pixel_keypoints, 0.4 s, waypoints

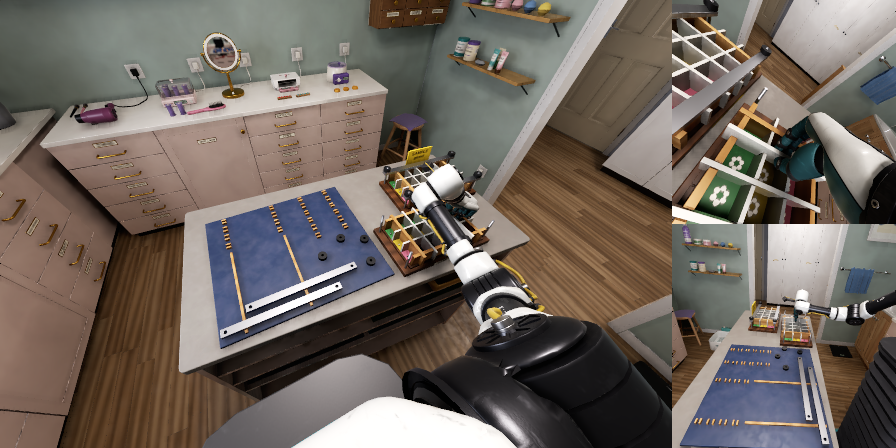R 389 -25 816, 4 65 76, 94 -28 19, 1, tips 15 38 125, 24 53 126, 6 55 125, -10 43 56, -22 42 51. Base. Head -26 48. Camera 674, 0 -67 -75

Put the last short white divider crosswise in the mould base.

R625452514611492513614490511t502516494i497490496m500493497r500500500l500500500 B500500500
